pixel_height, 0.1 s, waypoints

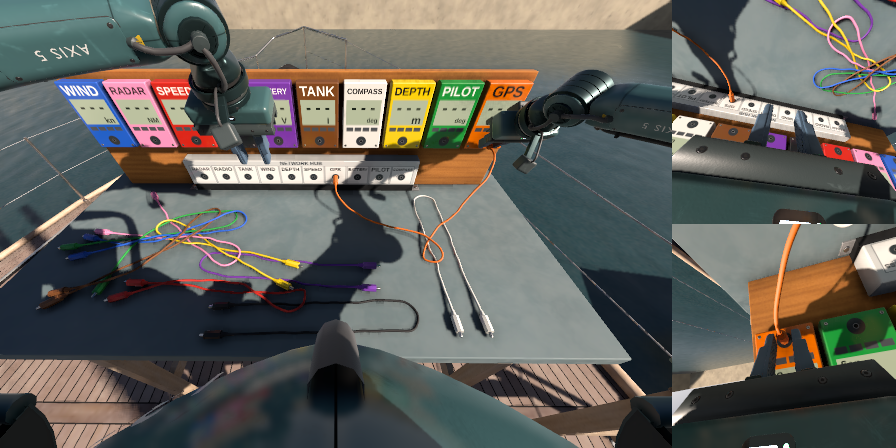R 366 281 541, 1 70 71, -100 0 1, 22. L -146 230 393, 0 94 35, -100 0 0, 31. Base. Head 0 46. Camera 440, 0 72 70, 100 0 0

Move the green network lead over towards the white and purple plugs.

R489143157501499500500 L254155210501500500500 B500500500 E497498
